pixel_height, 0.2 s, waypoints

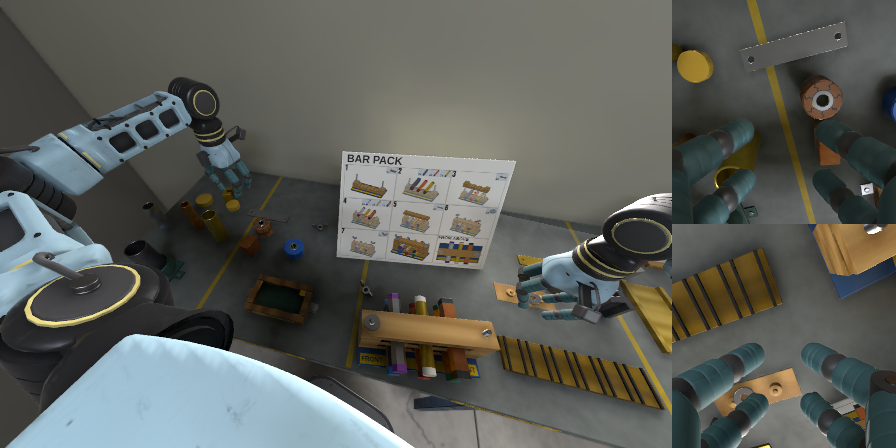R 391 428 167, 3 100 -2, -84 4 54, 22, tips 19 -20 132, 19 19 132, -19 19 132, -19 -19 131. L -278 399 473, 0 100 0, 88 0 -48, 38, tips 19 27 131, 19 -26 131, -19 -27 131, -19 27 132. Base. Head 29 50. Camera 579, 0 76 65, 100 0 0

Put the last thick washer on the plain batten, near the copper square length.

R550290151501480501508t500496500i500505500m500505500r500495500 L233185181500500500501t500500500i500500500m500500500r500500500 B500500500
